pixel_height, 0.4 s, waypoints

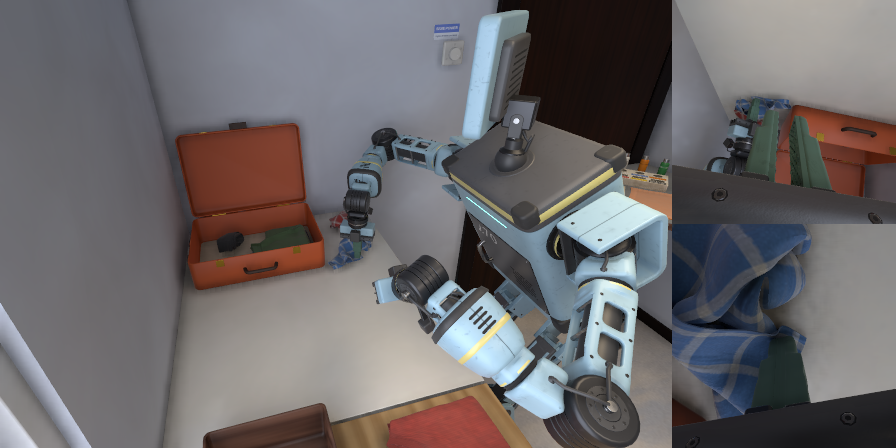R 49 758 1092, -1 100 0, 96 1 -27, 0. L 102 582 681, -18 71 68, -97 0 -25, 12. Base. Camera 773, -2 50 86, 100 3 0

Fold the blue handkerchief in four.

R358246044500500500501 L388291192 B500500500
